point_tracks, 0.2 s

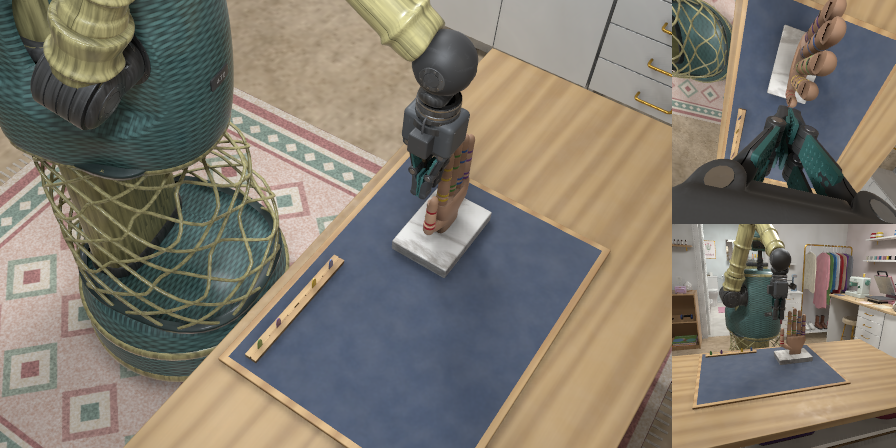R 140 -67 1259, -2 63 78, 81 46 -36, 1. Camera 1168, 1 -62 -79
0: (434.5, 122.5, 1.166)
1: (420.0, 176.2, 1.263)
2: (431.4, 182.1, 1.256)

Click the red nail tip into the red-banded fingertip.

0: (435.5, 126.3, 1.174)
1: (421.6, 179.3, 1.271)
2: (432.7, 185.0, 1.264)
